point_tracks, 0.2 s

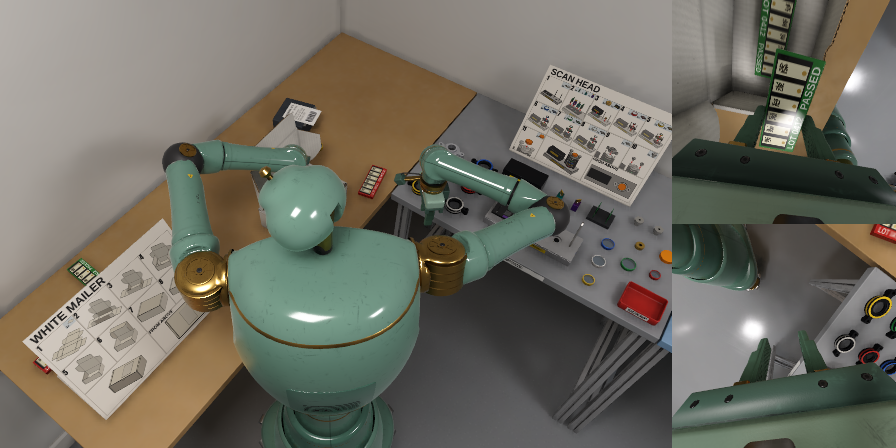R 248 -27 1582, 0 60 80, -8 -80 59, 40. L -115 -37 1657, 0 60 80, 83 45 -34, 51. Base. Camera 2301, 0 -59 -81
0: (431.3, 184.7, 1.486)
1: (427.4, 221.8, 1.564)
2: (423.5, 204.7, 1.600)
10: (292.7, 182.7, 1.561)
11: (305.1, 215.7, 1.645)
12: (285.2, 204.7, 1.669)
base: (0.000, 0.000, 0.000)

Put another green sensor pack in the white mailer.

10: (294.6, 171.3, 1.600)
11: (305.4, 203.0, 1.686)
12: (288.7, 193.9, 1.707)
